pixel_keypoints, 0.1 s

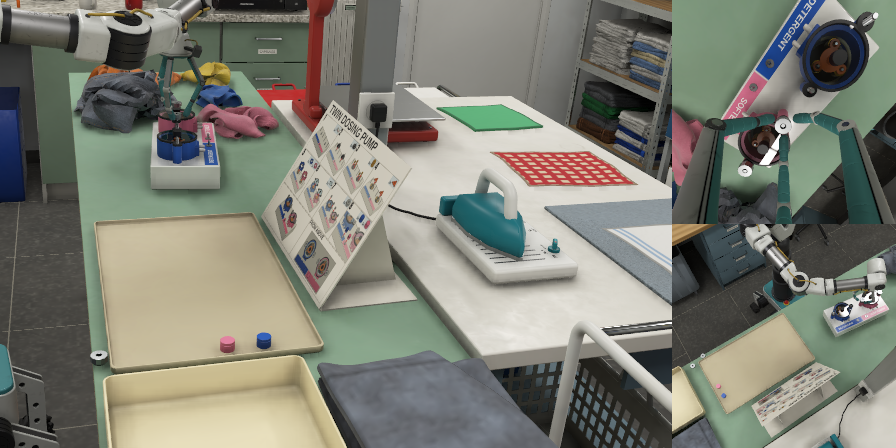R -399 -278 2116, -7 91 40, -95 6 -31, 32, tips 0 -23 199, 20 11 200, -20 11 200. Base. Camera 752, 7 -91 -40

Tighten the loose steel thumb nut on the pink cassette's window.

R340262500349330507332336493t500500500i499500500m500500500 B500500500
